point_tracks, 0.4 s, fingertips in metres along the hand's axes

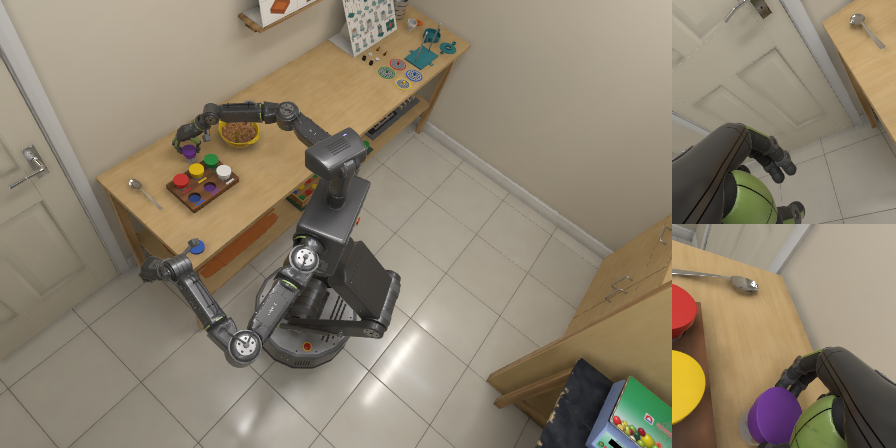R -615 -308 1849, -17 52 83, -98 2 -22, 51, tips 16 11 124, 23 76 125, 5 76 124, -11 43 55, -22 42 51. L -567 169 1439, -17 52 83, 89 45 -10, 26, tips 15 -26 125, 24 -67 126, 6 -67 126, -10 -40 66, -21 -39 60. Base. Camera 1551, 18 -52 -83
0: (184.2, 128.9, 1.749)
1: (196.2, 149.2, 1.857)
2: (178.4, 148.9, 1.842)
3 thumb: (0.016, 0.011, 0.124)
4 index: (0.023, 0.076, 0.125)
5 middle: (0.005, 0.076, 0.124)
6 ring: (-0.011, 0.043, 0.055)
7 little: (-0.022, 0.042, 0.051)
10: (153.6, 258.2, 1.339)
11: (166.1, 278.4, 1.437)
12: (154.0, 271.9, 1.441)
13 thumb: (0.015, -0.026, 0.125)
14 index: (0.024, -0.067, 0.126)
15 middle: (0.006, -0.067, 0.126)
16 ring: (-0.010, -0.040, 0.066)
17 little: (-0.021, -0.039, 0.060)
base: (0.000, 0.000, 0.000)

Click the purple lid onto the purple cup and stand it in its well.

0: (185.8, 121.3, 1.679)
1: (196.2, 142.8, 1.785)
2: (181.6, 142.6, 1.773)
3 thumb: (0.018, 0.047, 0.116)
4 index: (0.022, 0.059, 0.122)
5 middle: (0.006, 0.060, 0.120)
10: (154.1, 258.4, 1.338)
11: (166.5, 278.6, 1.435)
12: (154.4, 272.0, 1.440)
13 thumb: (0.015, -0.026, 0.124)
14 index: (0.024, -0.068, 0.126)
15 middle: (0.006, -0.068, 0.126)
